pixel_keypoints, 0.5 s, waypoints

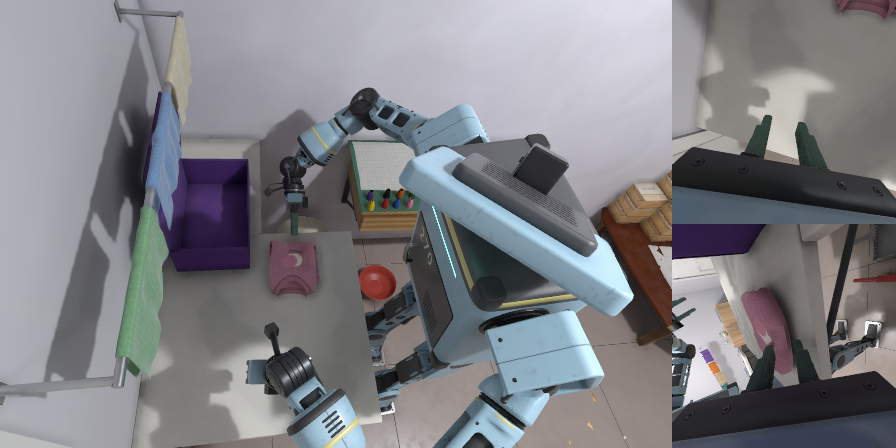R -136 25 1302, 2 100 0, -17 1 99, 26. L -170 344 932, -41 31 86, 91 12 39, 34. Base. Camera 1139, 13 -55 -82

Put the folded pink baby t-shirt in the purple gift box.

R458450458458509472457501490 L441718500 B500500500
